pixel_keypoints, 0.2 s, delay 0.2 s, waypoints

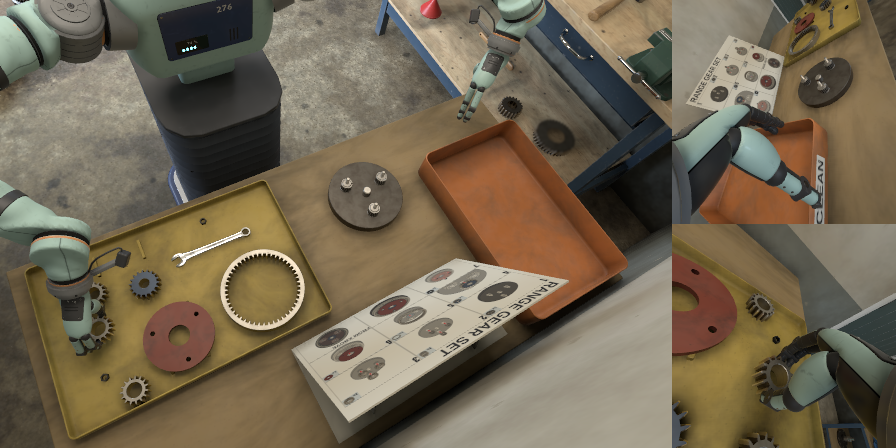R -436 193 791, -12 41 90, -1 91 -42, 39, tips 13 14 104, 19 64 105, 6 65 105. L 293 -275 957, -12 42 90, 37 -82 43, 81, tips 13 10 103, 18 -89 104, 3 -90 105. Base. Camera 890, 12 -42 -90

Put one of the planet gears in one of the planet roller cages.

R253586434282598440279635447t501521496i500489498m499488498 L654253501635292501625338501i500500500 B500500500
